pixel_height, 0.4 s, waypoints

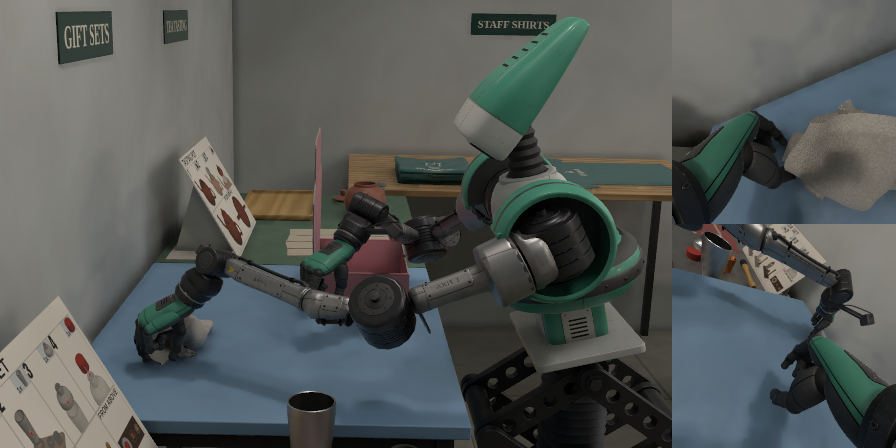R -17 568 1648, -9 99 -8, -77 -12 -63, 21, tips 15 22 124, 15 72 125, 6 44 74, -10 40 66, -21 39 60. L -317 629 1557, -4 98 18, 98 1 18, 19, tips 15 -23 124, 15 -70 125, 6 -44 75, -10 -40 66, -21 -39 60. Base. Camera 644, 0 23 97, 100 -2 0

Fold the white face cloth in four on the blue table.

R322309075500501500501t500500500i500500500m500499499r500500500l501500501 L158355013500500500493t500495500i500504500m500500499r500500500l500500501 B500500500
